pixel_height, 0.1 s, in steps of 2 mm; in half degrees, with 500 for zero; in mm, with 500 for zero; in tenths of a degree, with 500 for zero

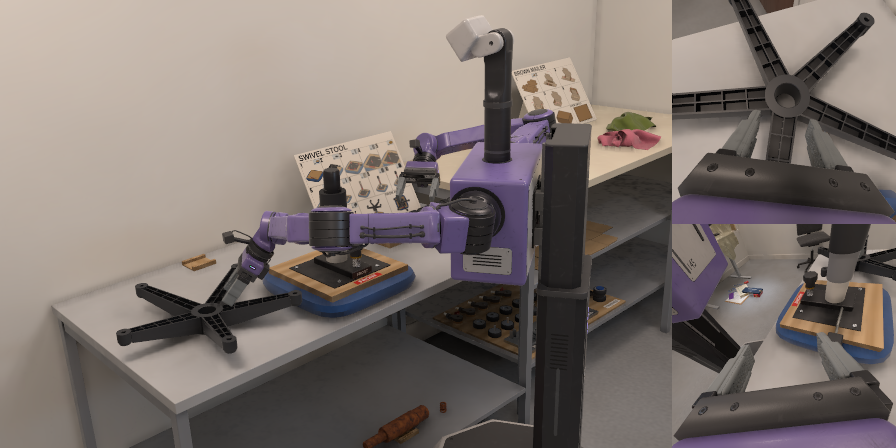R 189 702 2129, -29 48 -83, -94 0 33, 88. L -316 809 1757, -61 79 -5, -8 0 100, 64. Base. Camera 1600, -2 34 94, 100 6 0

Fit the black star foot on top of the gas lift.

R414195449 L229293394500500500500
